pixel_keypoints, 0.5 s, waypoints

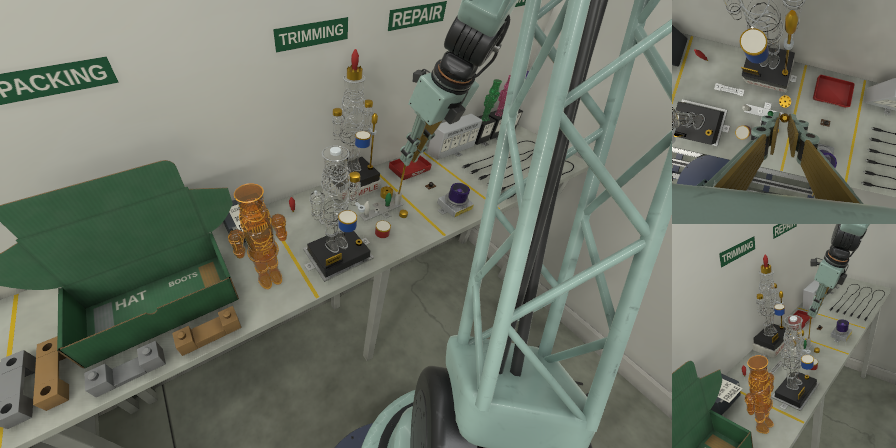R 208 -193 919, -17 49 85, 81 -42 40, 16. Camera 1486, 0 -70 -72

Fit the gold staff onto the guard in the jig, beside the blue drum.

R598298419574359429582354426
